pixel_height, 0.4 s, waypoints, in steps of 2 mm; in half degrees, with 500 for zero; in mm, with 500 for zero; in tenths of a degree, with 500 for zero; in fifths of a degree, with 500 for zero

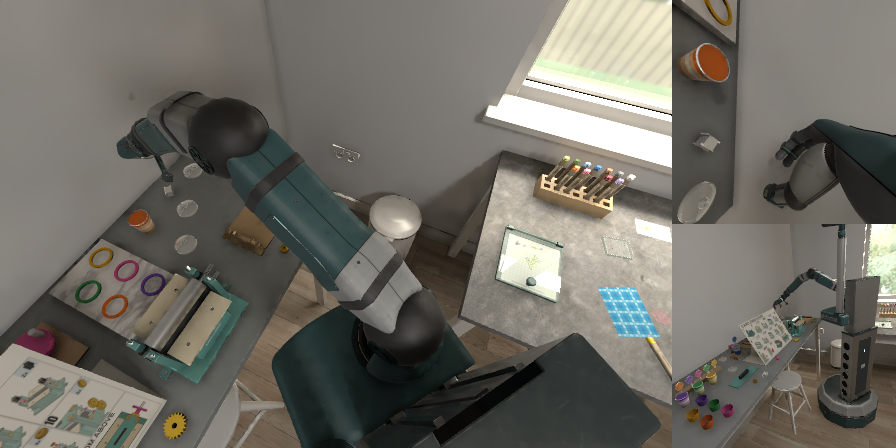R -498 616 613, -4 75 66, -100 -1 -4, 35, tips 15 22 124, 23 72 125, 7 72 125. Base. Head -28 58. Camera 1618, 0 85 53, 100 0 0

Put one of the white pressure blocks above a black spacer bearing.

R165188439520485502501t500500500i500500500m500501500
